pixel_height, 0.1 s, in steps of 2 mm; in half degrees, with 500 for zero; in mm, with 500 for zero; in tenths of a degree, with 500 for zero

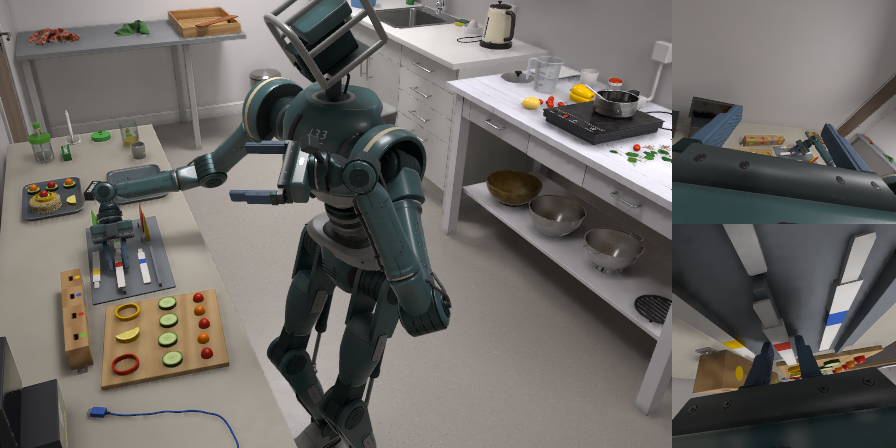R -605 975 1398, 22 78 -59, 93 0 36, 31. L -159 473 972, -99 7 16, 13 -32 94, 110. Base. Camera 1804, 0 51 86, 100 0 0

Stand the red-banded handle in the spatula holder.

R118264414500500500469 L244170665 B500500500
